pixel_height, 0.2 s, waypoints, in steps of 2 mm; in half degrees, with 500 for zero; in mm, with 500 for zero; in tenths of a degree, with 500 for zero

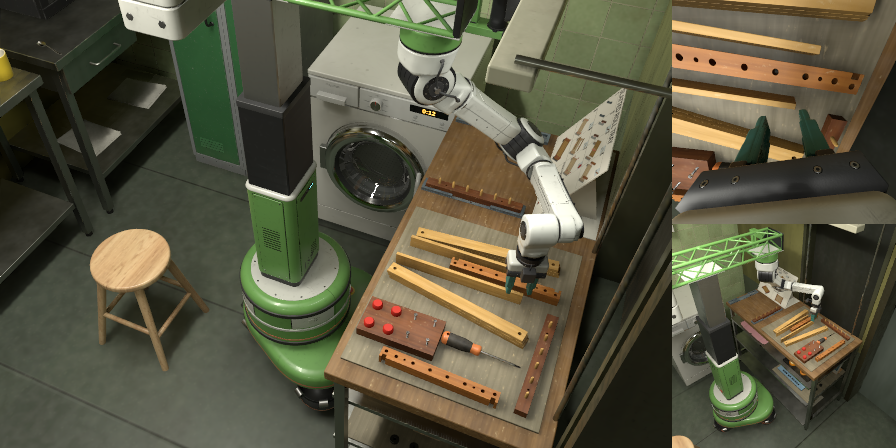R 463 1364 1035, 0 100 1, 100 0 -9, 42. Base. Camera 2311, -1 73 68, 100 1 0

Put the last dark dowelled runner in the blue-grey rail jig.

R527306473499521500500 B500500500
